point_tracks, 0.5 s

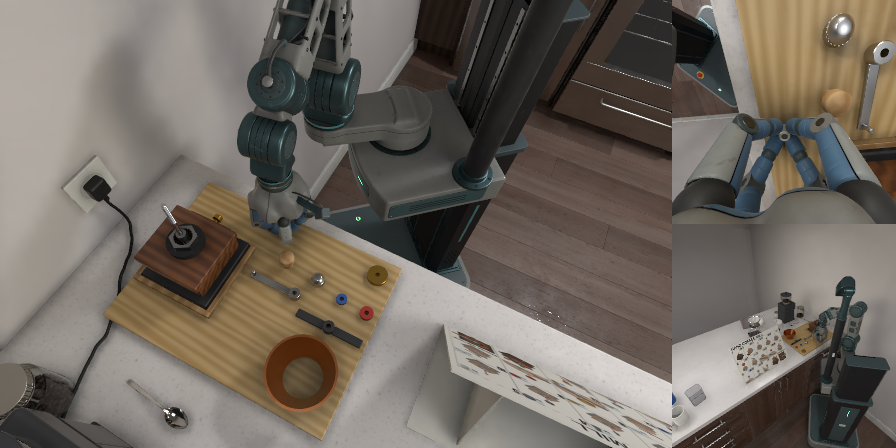R -103 4 868, -1 50 87, -98 17 -11, 12, tips 0 -15 158, 16 0 158, 0 16 158, -14 0 159. Base. Camera 1699, 1 -50 -87
0: (277.2, 191.4, 0.764)
1: (291.6, 223.7, 0.870)
2: (275.9, 226.5, 0.867)
3: (0.000, -0.015, 0.158)
4: (0.016, 0.000, 0.158)
5: (0.000, 0.016, 0.158)
6: (-0.014, 0.000, 0.159)
base: (0.000, 0.000, 0.000)

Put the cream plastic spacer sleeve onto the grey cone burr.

0: (277.2, 191.7, 0.765)
1: (288.7, 224.4, 0.870)
2: (278.8, 226.1, 0.867)
3: (0.000, -0.004, 0.151)
4: (-0.002, 0.000, 0.148)
5: (0.000, -0.002, 0.148)
6: (0.005, 0.000, 0.147)
